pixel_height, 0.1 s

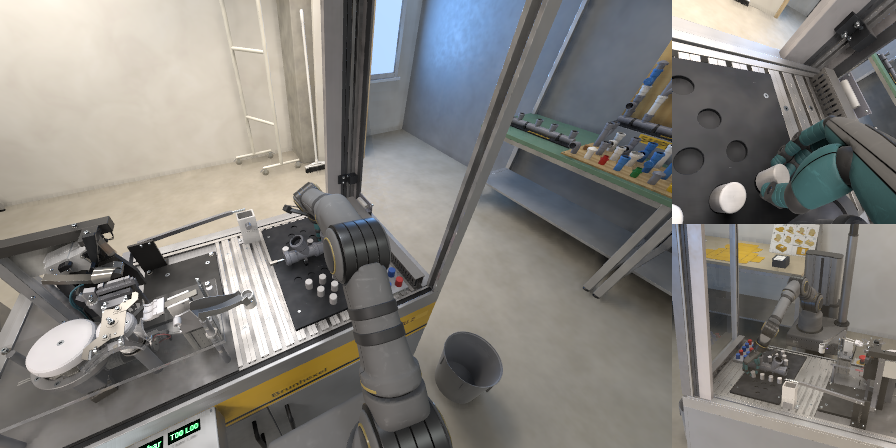R -43 598 639, -8 99 -14, 49 16 86, 15, tips 13 26 105, 18 54 105, 4 53 105. Base. Camera 619, 0 65 76, 100 0 0

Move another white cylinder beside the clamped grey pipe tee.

R322237017509500495486t500505499i500498500m500499500 B500500500
